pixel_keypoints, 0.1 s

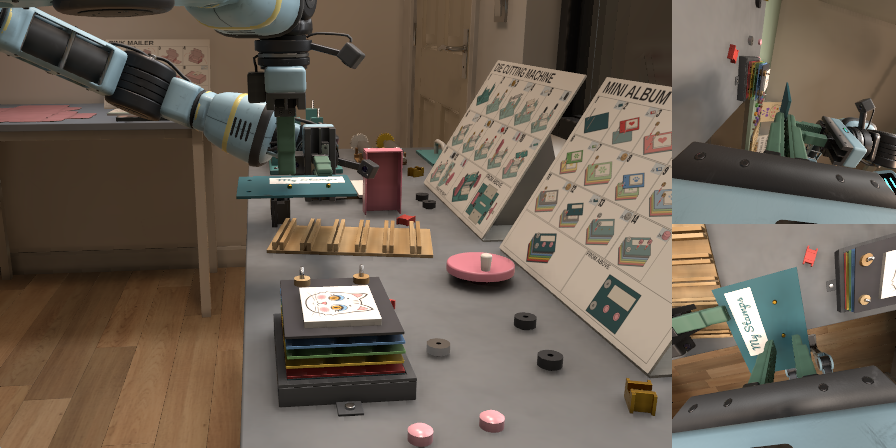R -63 -78 916, 1 96 28, 10 27 -96, 24. L -16 -67 1006, 10 27 -96, 0 -96 -28, 3. Base. Camera 348, 0 -96 -27

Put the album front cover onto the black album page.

R447286505449423505450434505 L481403500487417501487437499
